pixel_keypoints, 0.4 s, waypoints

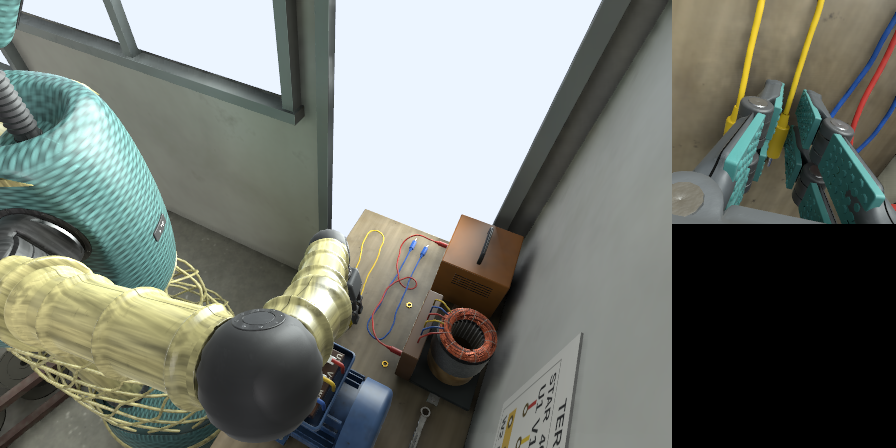R 39 216 1007, 24 70 67, 91 9 -41, 14. Camera 1709, 2 -64 -76

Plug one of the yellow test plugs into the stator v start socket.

R504585501510627498518630503
